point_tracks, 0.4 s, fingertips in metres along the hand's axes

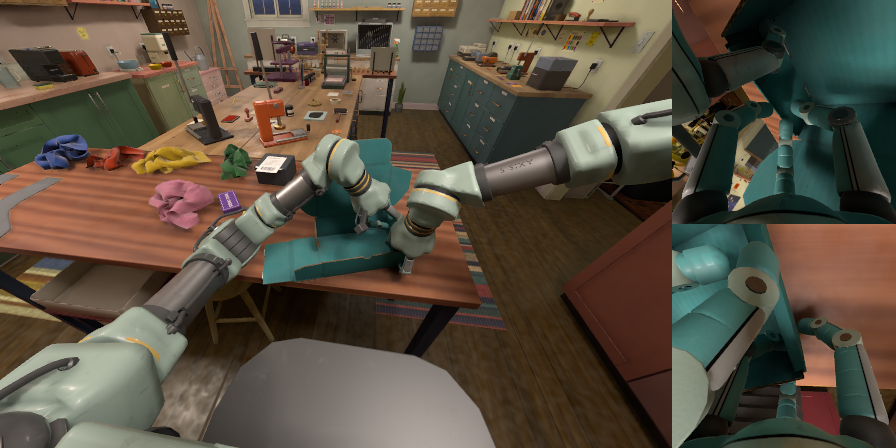R 161 85 567, -2 55 83, 78 53 -33, 19, tips 0 3 137, 24 13 148, -14 17 145. L 142 -7 584, 59 51 63, -79 54 31, 20, tips 0 18 146, 14 -15 148, -15 -6 146. Base. Camera 470, 0 -73 -68
0: (413.3, 231.7, 0.467)
1: (391.9, 252.0, 0.573)
2: (405.4, 260.9, 0.560)
3 thumb: (0.000, 0.003, 0.137)
4 index: (0.024, 0.013, 0.148)
5 middle: (-0.014, 0.017, 0.145)
10: (366.2, 193.1, 0.509)
11: (382.8, 224.5, 0.591)
12: (396.1, 216.1, 0.578)
13 thumb: (0.000, 0.018, 0.146)
14 index: (0.014, -0.015, 0.148)
15 middle: (-0.015, -0.006, 0.146)
base: (0.000, 0.000, 0.000)

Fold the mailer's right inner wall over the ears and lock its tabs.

0: (421.0, 231.1, 0.467)
1: (394.3, 251.5, 0.572)
2: (410.7, 260.9, 0.560)
3 thumb: (0.000, -0.018, 0.144)
4 index: (0.020, 0.011, 0.147)
5 middle: (-0.017, 0.013, 0.146)
10: (367.0, 195.5, 0.515)
11: (382.0, 227.1, 0.597)
12: (395.9, 218.7, 0.585)
13 thumb: (0.000, 0.018, 0.147)
14 index: (0.014, 0.007, 0.143)
15 middle: (-0.021, -0.009, 0.149)
